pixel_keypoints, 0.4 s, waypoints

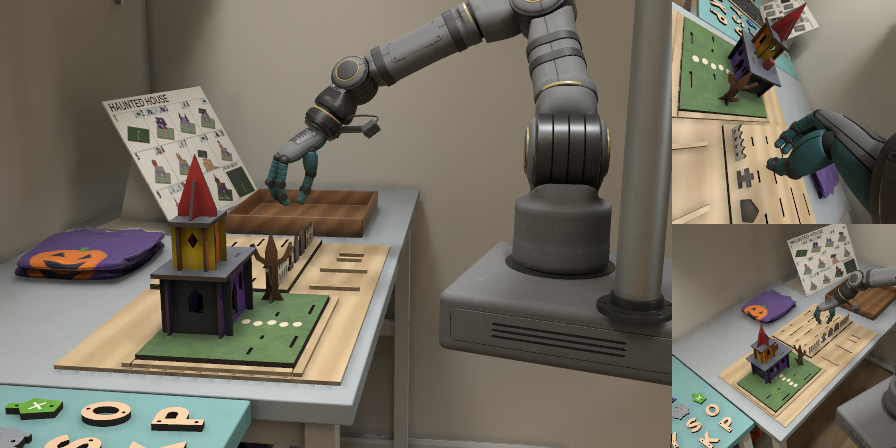R -70 -42 1346, -8 96 28, -86 7 -50, 16, tips 13 25 105, 17 53 106, 4 53 105. Base. Camera 415, -1 -97 -23

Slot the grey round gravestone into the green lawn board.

R461350560473455550449455562t500500500i500500500m500500500 B500500500
